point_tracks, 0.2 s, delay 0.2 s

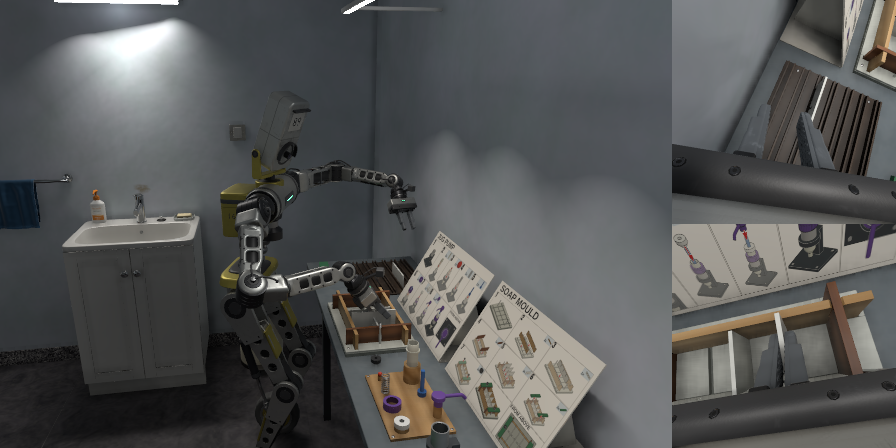R 160 286 1612, 66 68 33, 18 28 -94, 4. L 296 11 2063, 23 91 -35, -93 10 -35, 30. Base. Camera 1620, 0 -96 -29
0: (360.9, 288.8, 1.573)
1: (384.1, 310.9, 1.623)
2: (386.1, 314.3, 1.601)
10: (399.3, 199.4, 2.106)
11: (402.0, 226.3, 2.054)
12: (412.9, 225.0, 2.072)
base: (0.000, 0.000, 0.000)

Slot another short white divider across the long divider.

0: (360.9, 294.8, 1.578)
1: (384.1, 317.0, 1.627)
2: (385.8, 319.9, 1.608)
10: (399.3, 199.4, 2.105)
11: (402.0, 226.2, 2.054)
12: (412.9, 224.9, 2.072)
